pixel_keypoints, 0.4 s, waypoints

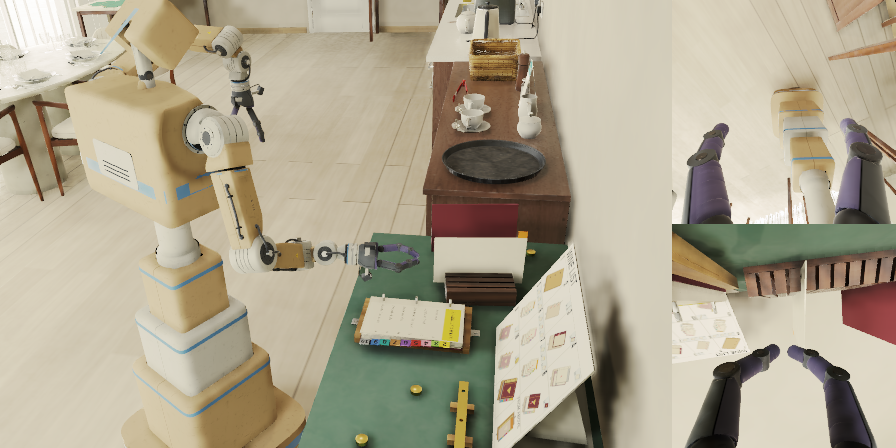R 207 91 1660, 99 6 -8, 10 -61 79, 8, tips 0 -13 146, 0 12 146. L -291 -295 2025, 6 87 48, 73 29 -61, 126, tips 0 75 146, 0 -74 147. Base. Camera 1007, -6 -87 -48

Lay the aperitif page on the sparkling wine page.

R540537515583546517583540514t500500500i500500500 L406310500 B500500500
